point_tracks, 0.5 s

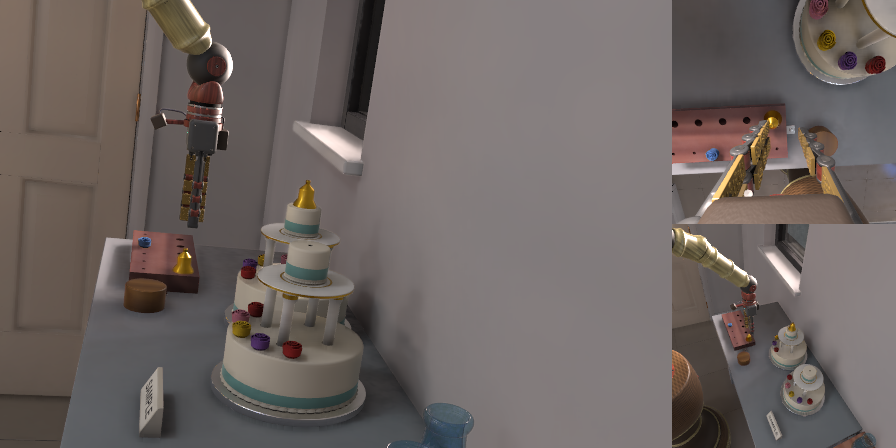R -268 -19 1487, -15 97 21, 21 24 -95, 42. Base. Camera 509, 15 -96 -22
0: (199.2, 149.5, 1.462)
1: (191.4, 209.0, 1.517)
2: (192.9, 216.4, 1.458)
base: (0.000, 0.000, 0.000)

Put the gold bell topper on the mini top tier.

0: (191.8, 167.7, 1.492)
1: (184.3, 225.0, 1.548)
2: (185.4, 233.3, 1.489)
